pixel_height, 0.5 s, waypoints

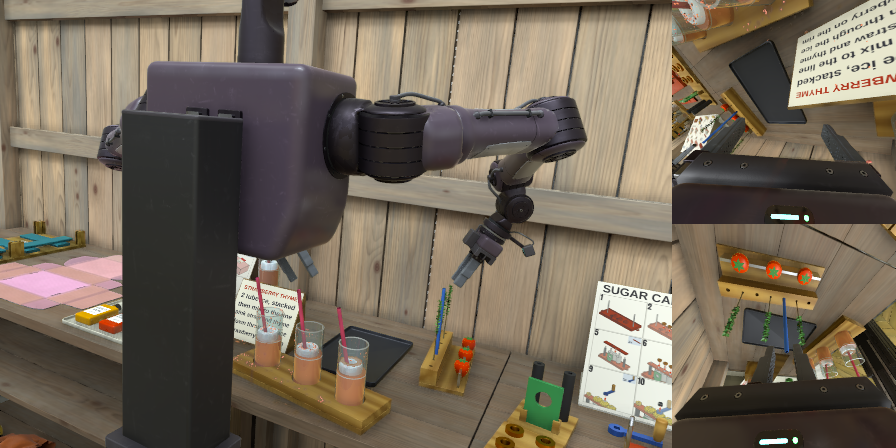R 312 336 1152, -48 87 5, -9 1 -100, 26. L -58 385 1263, 57 82 -7, -47 39 79, 110. Base. Camera 570, 1 19 98, 100 -7 0

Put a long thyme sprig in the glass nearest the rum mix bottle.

R455286206499512503500 L301273186 B500500500
